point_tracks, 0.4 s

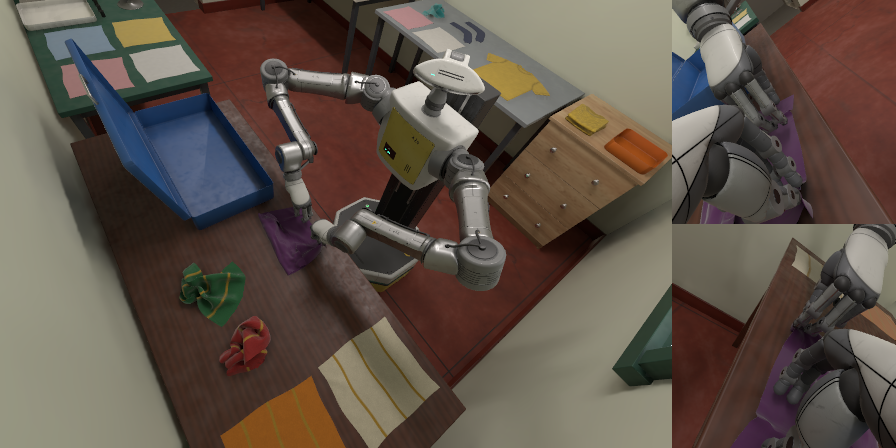R -130 -47 1161, -13 54 83, 43 79 -45, 43, tips 14 21 134, 25 81 135, 7 81 135, -11 44 71. L -47 61 1087, -14 52 84, 62 71 -33, 0, tips 18 -46 134, 26 -59 136, 7 -57 135, -11 -46 60. Base. Camera 1776, 14 -53 -84
0: (302.5, 191.2, 1.061)
1: (298.3, 204.6, 1.175)
2: (304.5, 217.2, 1.147)
3: (0.014, 0.021, 0.134)
4: (0.025, 0.081, 0.135)
5: (0.007, 0.081, 0.135)
6: (-0.011, 0.044, 0.071)
10: (325.8, 222.6, 0.986)
11: (323.5, 241.9, 1.084)
12: (320.1, 237.8, 1.090)
13: (0.018, -0.046, 0.134)
14: (0.026, -0.059, 0.136)
15: (0.007, -0.057, 0.135)
16: (-0.011, -0.046, 0.060)
base: (0.000, 0.000, 0.000)

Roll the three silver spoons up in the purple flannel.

0: (302.4, 192.3, 1.067)
1: (297.7, 204.6, 1.183)
2: (304.8, 219.1, 1.150)
3: (0.013, 0.016, 0.134)
4: (0.025, 0.086, 0.135)
5: (0.007, 0.086, 0.135)
10: (325.3, 222.5, 0.987)
11: (323.1, 241.7, 1.085)
12: (319.7, 237.7, 1.092)
13: (0.019, -0.057, 0.130)
14: (0.024, -0.052, 0.133)
15: (0.006, -0.051, 0.132)
